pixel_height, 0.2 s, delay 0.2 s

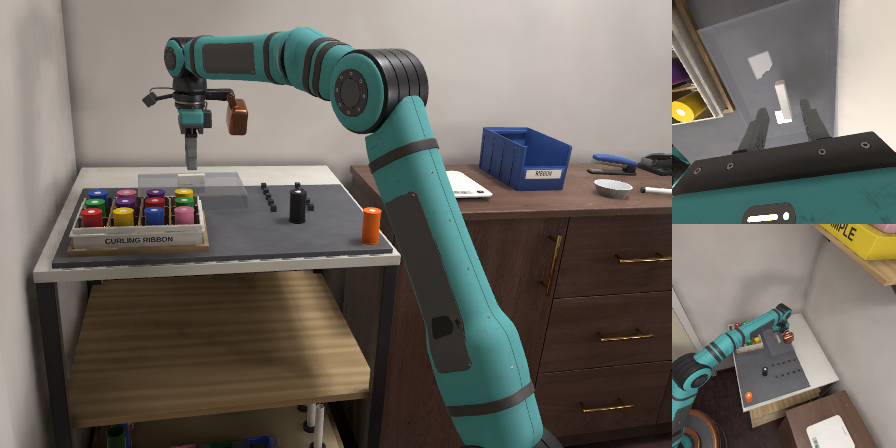R -300 378 1343, 0 100 0, -28 0 96, 44. Camera 481, 2 35 93, 100 -6 0

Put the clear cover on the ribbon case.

R190165091501500499488
